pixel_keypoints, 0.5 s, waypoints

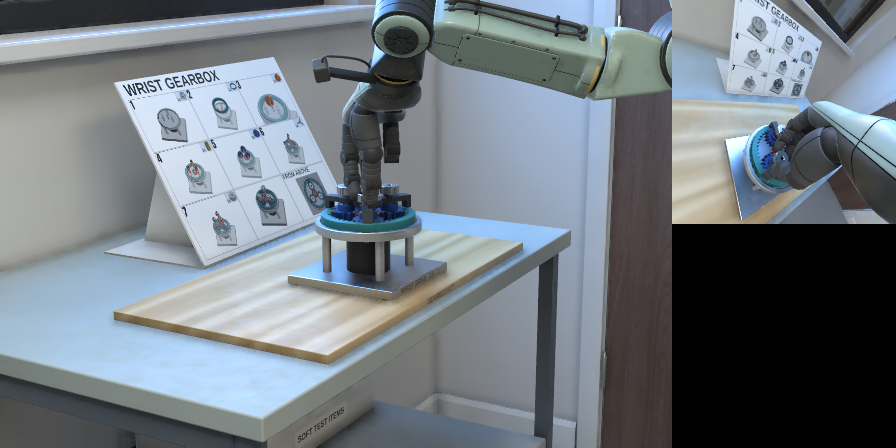R 41 -45 1468, 1 97 26, -18 -25 95, 20, tips 20 36 149, 32 73 150, 8 76 150, -14 52 67. Camera 451, -2 -97 -24

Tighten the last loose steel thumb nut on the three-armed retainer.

R531311501546452502516444498t499496500i500507500m500505500r500498509
